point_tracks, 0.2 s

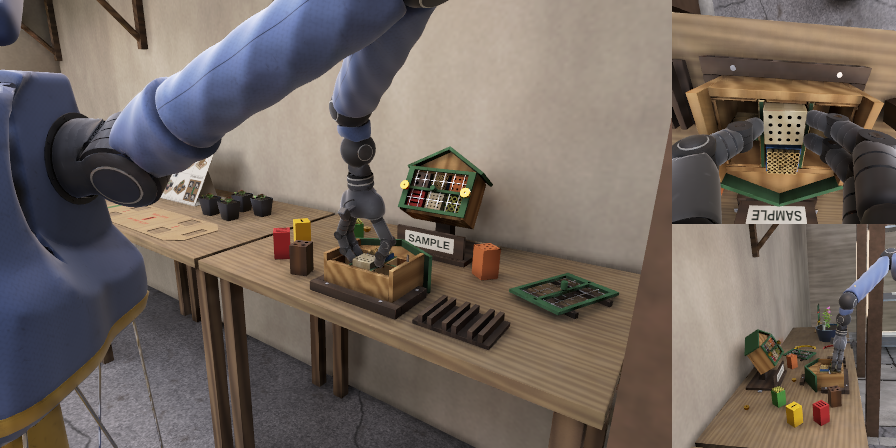R 74 76 1071, 10 90 42, -78 -19 60, 48, tips 0 -36 177, 15 35 177, -15 36 178. Base. Camera 480, -1 -96 -28
0: (362.0, 208.9, 1.020)
1: (377.6, 257.7, 1.050)
2: (354.4, 251.1, 1.091)
3: (0.000, -0.036, 0.177)
4: (0.015, 0.035, 0.177)
5: (-0.015, 0.036, 0.178)
base: (0.000, 0.000, 0.000)

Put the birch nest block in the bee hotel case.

0: (362.8, 200.8, 1.016)
1: (380.3, 250.2, 1.043)
2: (354.3, 243.4, 1.089)
3: (0.000, -0.040, 0.177)
4: (0.015, 0.040, 0.178)
5: (-0.015, 0.040, 0.178)
